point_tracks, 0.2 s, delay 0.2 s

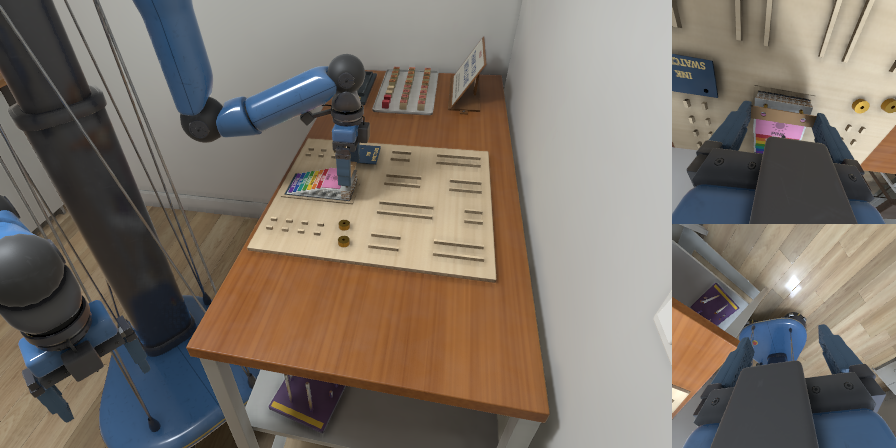R -317 219 599, 5 77 64, -75 45 -48, 94. L 30 -128 1018, 4 77 64, -23 63 -74, 89. Base. Camera 626, -5 -77 -64
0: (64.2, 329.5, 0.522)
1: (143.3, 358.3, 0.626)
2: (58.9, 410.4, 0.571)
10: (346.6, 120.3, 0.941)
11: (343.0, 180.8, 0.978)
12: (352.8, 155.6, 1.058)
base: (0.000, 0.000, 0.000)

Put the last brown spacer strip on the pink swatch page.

10: (346.9, 123.3, 0.946)
11: (343.5, 182.9, 0.984)
12: (352.8, 158.7, 1.061)
